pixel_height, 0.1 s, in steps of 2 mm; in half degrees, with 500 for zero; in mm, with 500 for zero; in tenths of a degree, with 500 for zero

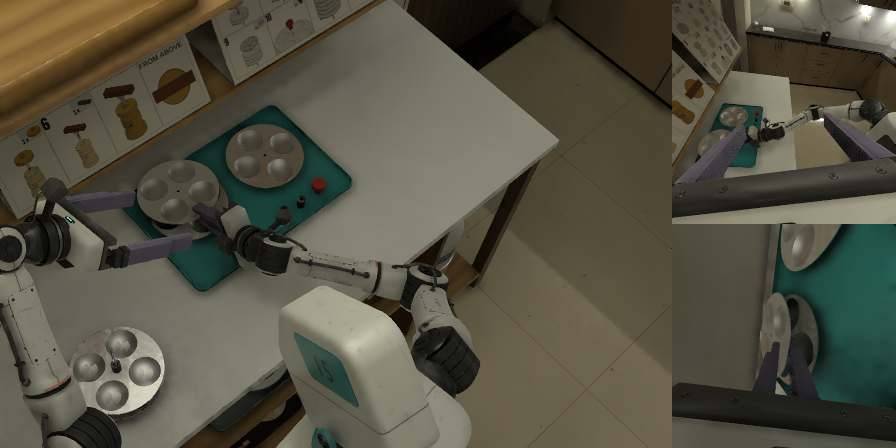R -127 1656 1028, -59 49 64, 33 87 -36, 16. L -160 1187 721, 69 50 52, 69 -27 -67, 128. Base. Camera 2466, 8 85 52, 100 -10 0

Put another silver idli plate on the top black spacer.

R199206414510500509499 L153219640
